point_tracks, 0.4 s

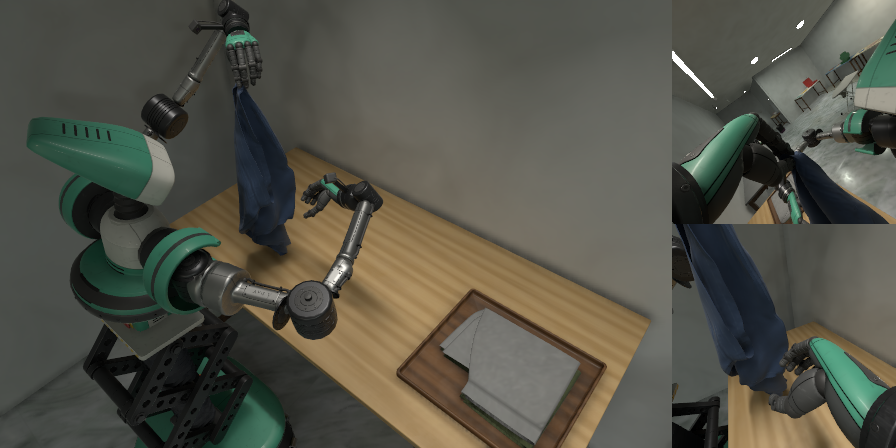R -80 -49 1312, -70 52 49, -10 -75 66, 45, tips 15 17 124, 21 77 126, 4 77 125, -12 78 122, -28 79 109. L -229 -343 1155, 18 98 13, -17 -10 98, 0, tips 16 -35 123, 21 -48 125, 5 -47 126, -12 -47 122, -28 -48 109. Base. Camera 1930, -5 -74 -67
0: (336.6, 180.7, 1.254)
1: (306.6, 213.9, 1.290)
2: (305.3, 196.8, 1.333)
3: (0.015, 0.017, 0.124)
4: (0.021, 0.077, 0.126)
5: (0.004, 0.077, 0.125)
6: (-0.012, 0.078, 0.122)
7: (-0.028, 0.079, 0.109)
10: (230.6, 30.9, 1.140)
11: (240.8, 82.5, 1.165)
12: (240.6, 80.9, 1.145)
13: (0.016, -0.035, 0.123)
14: (0.021, -0.048, 0.125)
15: (0.005, -0.047, 0.126)
16: (-0.012, -0.047, 0.122)
17: (-0.028, -0.048, 0.109)
base: (0.000, 0.000, 0.000)

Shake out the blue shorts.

0: (327.9, 175.9, 1.278)
1: (293.5, 205.6, 1.297)
2: (293.3, 190.6, 1.345)
3: (0.014, 0.017, 0.124)
7: (-0.027, 0.079, 0.109)
10: (230.4, 30.9, 1.139)
11: (240.6, 82.5, 1.164)
12: (240.4, 80.9, 1.145)
13: (0.020, -0.068, 0.107)
14: (0.018, -0.028, 0.114)
15: (0.005, -0.037, 0.120)
17: (-0.027, -0.049, 0.109)
